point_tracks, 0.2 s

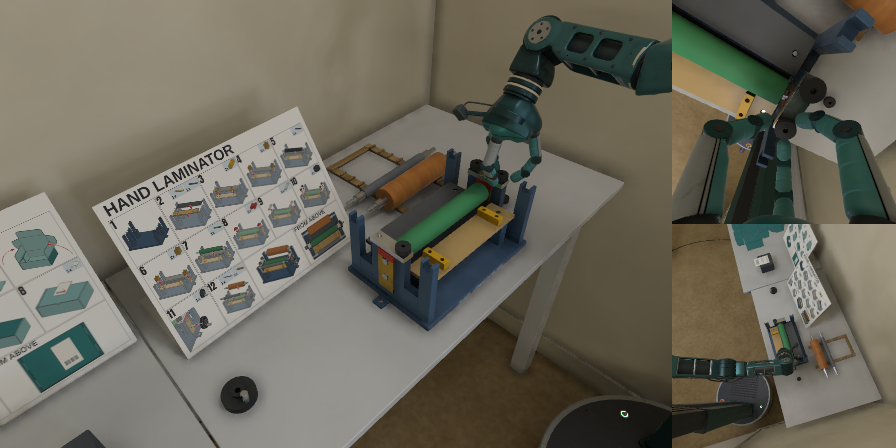R 320 -98 899, 7 75 66, 75 -47 46, 33, tips 0 -25 152, 21 12 152, -21 12 153. Base. Camera 695, -7 -75 -66
0: (511.8, 116.0, 0.820)
1: (492.5, 177.9, 0.886)
2: (508.7, 166.3, 0.911)
3: (0.000, -0.025, 0.152)
4: (0.021, 0.012, 0.152)
5: (-0.021, 0.012, 0.153)
base: (0.000, 0.000, 0.000)

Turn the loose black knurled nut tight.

0: (511.6, 116.1, 0.821)
1: (494.9, 176.2, 0.891)
2: (506.3, 168.0, 0.908)
3: (0.000, -0.015, 0.152)
4: (0.013, 0.007, 0.152)
5: (-0.013, 0.007, 0.153)
